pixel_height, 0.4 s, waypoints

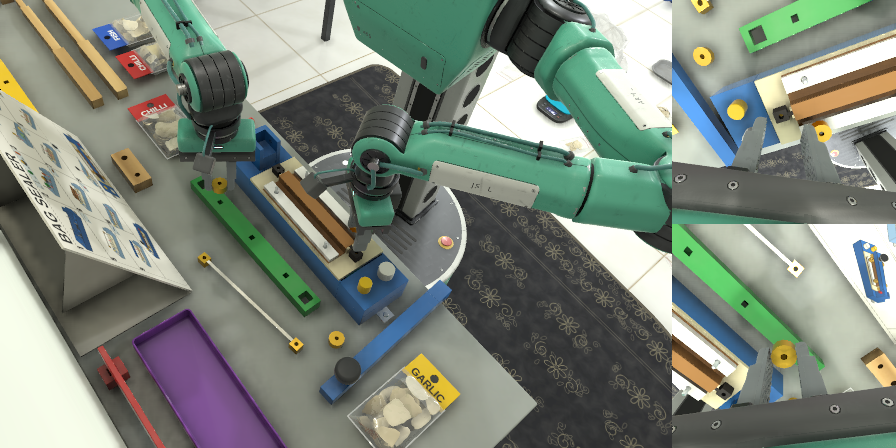R -97 722 600, 0 100 0, -99 0 -13, 24. L 130 722 519, 0 100 0, -16 0 99, 36. Base. Camera 854, 11 80 59, 99 -13 0

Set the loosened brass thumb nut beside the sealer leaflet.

R186214062499542501476 L357218098501515499500 B500500500
